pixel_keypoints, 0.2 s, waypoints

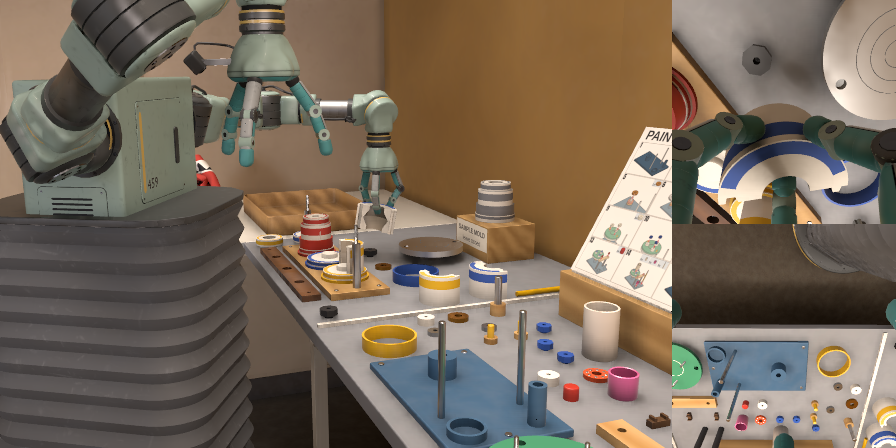R -93 -101 964, 2 98 21, 22 -21 95, 142, tips 0 -82 147, 71 41 147, -71 41 147. L 108 -43 1777, 2 98 21, 96 -8 26, 32, tips 0 24 145, 20 -12 146, -21 -12 146. Base. Camera 473, -2 -98 -21

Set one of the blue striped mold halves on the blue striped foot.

R427251497410398497448379498i500500500 L540401497548471495533474498t499492497i487506494m516508493 B500500500
